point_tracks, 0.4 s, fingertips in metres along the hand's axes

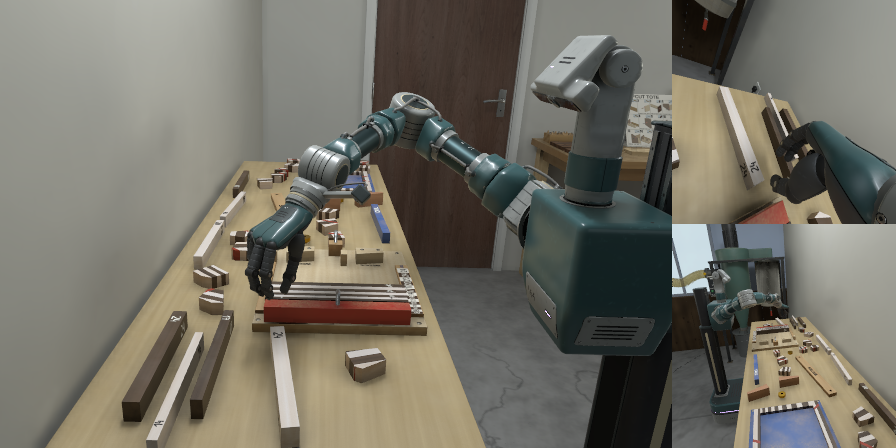R -99 105 915, -12 98 18, -64 6 -77, 27, tips 15 26 124, 24 67 125, 6 68 125, -10 40 66, -21 39 60. Base. Camera 1316, 3 -95 -32
0: (282.2, 215.3, 0.894)
1: (284.5, 284.7, 0.933)
2: (264.1, 288.9, 0.898)
3 thumb: (0.015, 0.026, 0.124)
4 index: (0.024, 0.067, 0.125)
5 middle: (0.006, 0.068, 0.125)
6 ring: (-0.010, 0.040, 0.066)
7 little: (-0.021, 0.039, 0.060)
base: (0.000, 0.000, 0.000)

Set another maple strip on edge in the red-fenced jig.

0: (229.7, 233.3, 0.804)
1: (241.4, 307.7, 0.847)
2: (210.4, 310.5, 0.828)
4 index: (0.024, 0.068, 0.125)
6 ring: (-0.010, 0.040, 0.067)
